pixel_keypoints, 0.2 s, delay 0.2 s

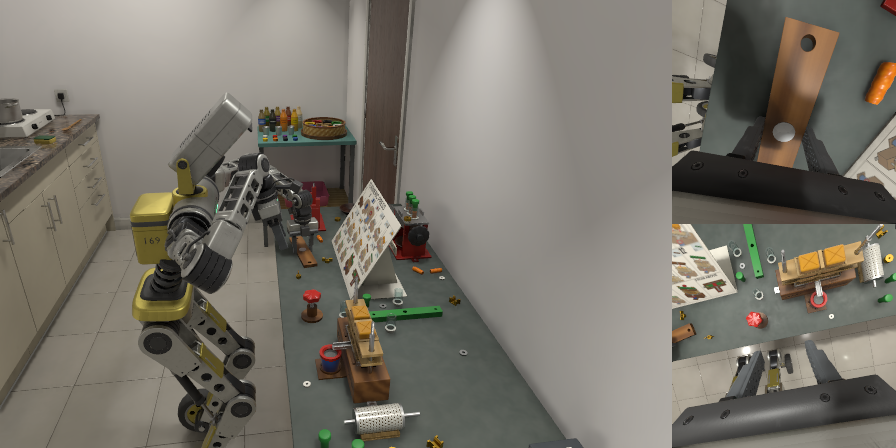R -140 38 1255, 27 85 46, 16 43 -89, 57. L -128 98 1864, -2 90 43, 95 -12 30, 51. Base. Camera 911, 2 -90 -43

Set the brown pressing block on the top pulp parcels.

R430461500 L466466482474508481458511483 B500500500
